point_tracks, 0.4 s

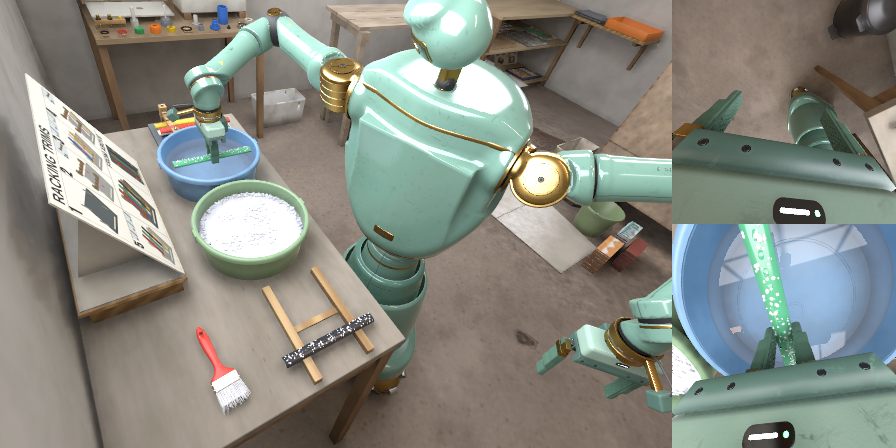R -349 -193 1039, -14 70 70, -53 -65 54, 23. L 426 274 649, -15 70 70, -95 -31 10, 110. Base. Camera 1520, 15 -69 -70
0: (207.5, 116.6, 0.955)
1: (214.7, 159.1, 1.027)
2: (209.4, 150.7, 1.051)
10: (623.7, 346.3, 0.565)
11: (539.1, 364.9, 0.655)
12: (613.4, 390.8, 0.642)
base: (0.000, 0.000, 0.000)

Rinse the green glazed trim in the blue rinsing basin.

0: (205.6, 127.2, 1.005)
1: (211.1, 164.7, 1.084)
2: (208.8, 160.9, 1.094)
10: (623.5, 346.7, 0.565)
11: (539.0, 365.2, 0.655)
12: (613.3, 391.0, 0.642)
